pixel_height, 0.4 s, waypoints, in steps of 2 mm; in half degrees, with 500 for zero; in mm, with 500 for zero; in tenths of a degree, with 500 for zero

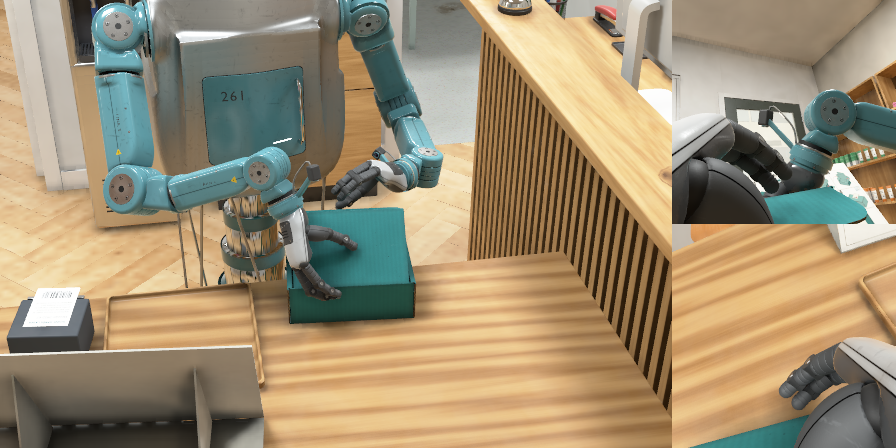R -4 1006 1502, 79 60 10, -33 57 -76, 79, tips 17 0 124, 21 94 125, 4 94 126. L -3 954 1661, -79 40 -46, 5 79 61, 46, tips 16 -24 124, 21 -86 126, 4 -84 125. Base. Camera 1913, -1 52 85, 100 1 0

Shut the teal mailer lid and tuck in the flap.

R341268453500500500502t495498500i500500500m500500500 L340198479500500500497t500497500i500500499m500501500
